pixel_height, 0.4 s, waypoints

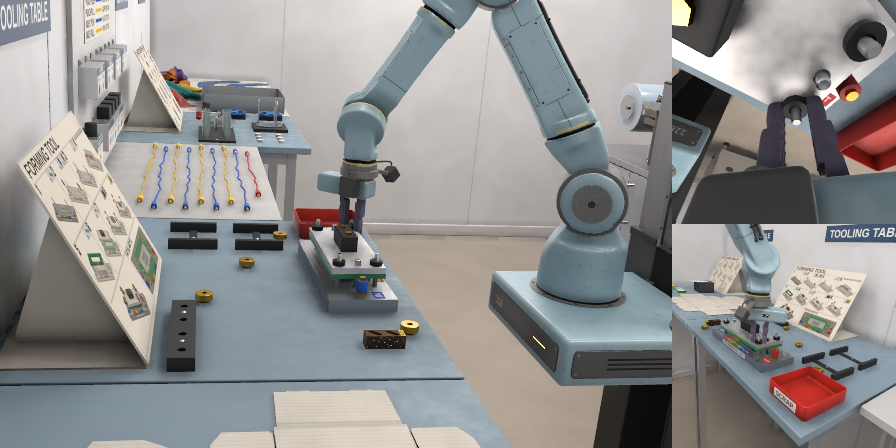R 63 404 1423, 0 100 0, -85 0 52, 18. Base. Camera 480, 2 27 96, 100 -7 0

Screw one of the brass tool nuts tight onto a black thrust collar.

R354223076500500500520 B500499500
